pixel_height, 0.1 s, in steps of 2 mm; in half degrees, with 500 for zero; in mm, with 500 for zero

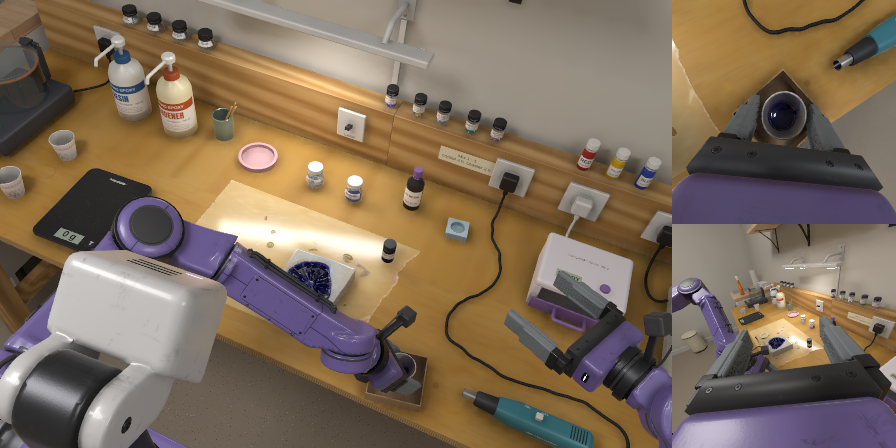R 314 671 453, -61 7 79, 79 -2 62, 94. L 169 975 505, 52 82 24, 42 0 -91, 66. Camera 1801, 4 76 65, 100 -5 0

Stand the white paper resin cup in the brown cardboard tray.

L399368414
